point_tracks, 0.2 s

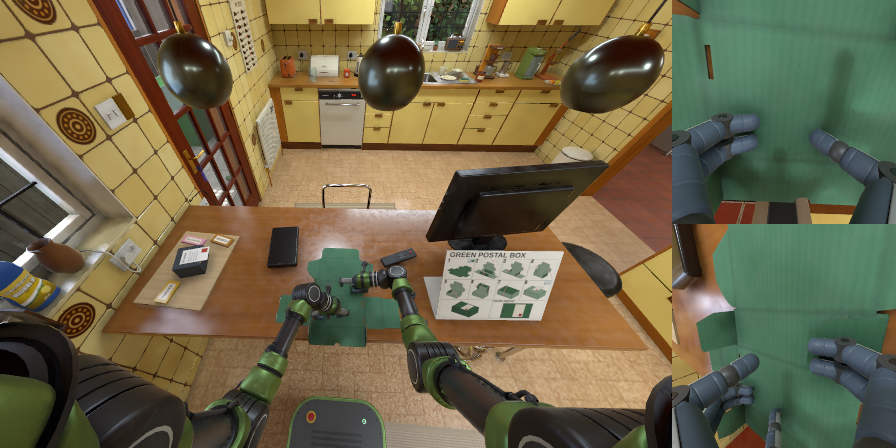R 44 272 965, -58 42 70, 82 35 46, 47, tips 0 -33 129, 12 31 131, -12 32 131. L -24 374 910, 1 62 78, 100 3 -4, 48, tips 0 33 130, 12 -31 131, -12 -32 131. Base. Camera 927, 0 -68 -74
0: (363.8, 279.6, 0.880)
1: (339.0, 284.5, 0.949)
2: (351.3, 287.9, 0.980)
3: (0.000, -0.033, 0.129)
4: (0.012, 0.031, 0.131)
5: (-0.012, 0.032, 0.131)
10: (328.1, 305.1, 0.816)
11: (337.4, 315.5, 0.908)
12: (320.8, 314.7, 0.911)
13: (0.000, 0.033, 0.130)
14: (0.012, -0.031, 0.131)
15: (-0.012, -0.032, 0.131)
base: (0.000, 0.000, 0.000)

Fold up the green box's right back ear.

0: (366.9, 276.1, 0.867)
1: (342.9, 282.7, 0.940)
2: (355.8, 286.1, 0.966)
3: (0.000, -0.032, 0.129)
10: (328.1, 306.4, 0.822)
11: (337.8, 316.7, 0.914)
12: (319.9, 315.6, 0.917)
13: (0.000, 0.037, 0.132)
15: (-0.012, -0.034, 0.133)
